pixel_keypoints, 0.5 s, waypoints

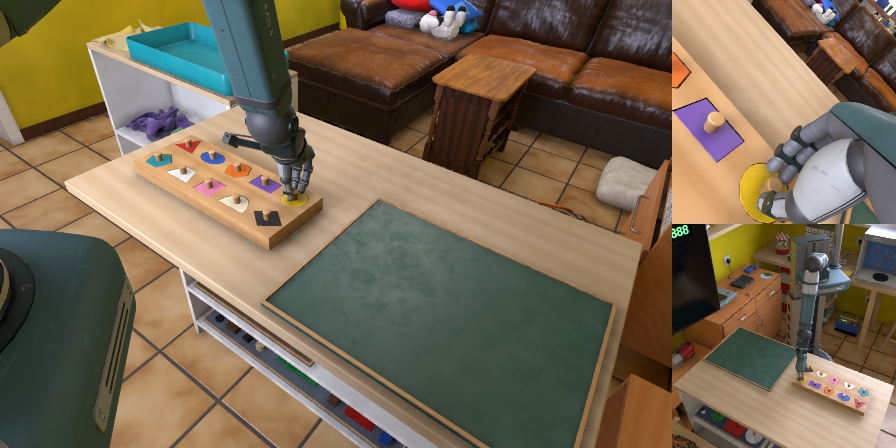R -83 -69 859, -9 75 66, 41 -57 71, 18, tips 15 30 125, 24 63 126, 7 63 126. Base. Camera 559, 5 -77 -64

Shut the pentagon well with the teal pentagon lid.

R460372502456454510460446495t500505499i500491500m500494499 B500500500
